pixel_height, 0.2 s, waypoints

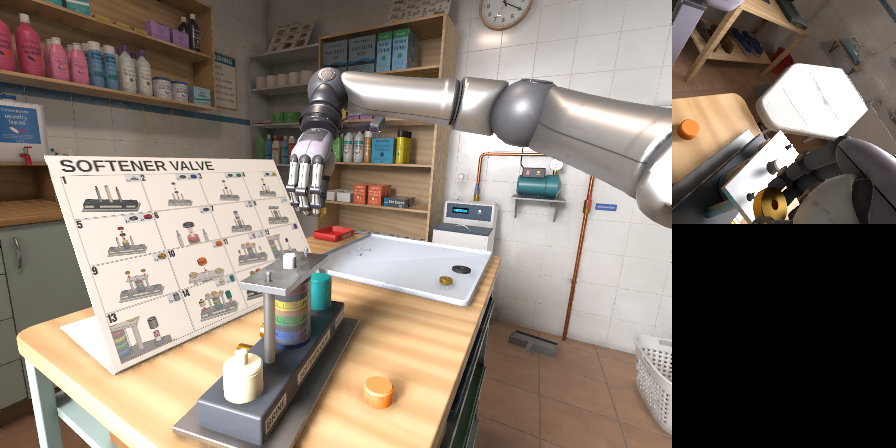R -25 68 470, 0 100 0, -25 0 -97, 19, tips 12 24 104, 17 56 106, 3 54 105, -11 49 102. Base. Camera 271, 0 19 98, 100 -3 0

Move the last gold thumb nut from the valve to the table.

R325207197500545500485t501513496i500491498m500495498r500500500 B500500500
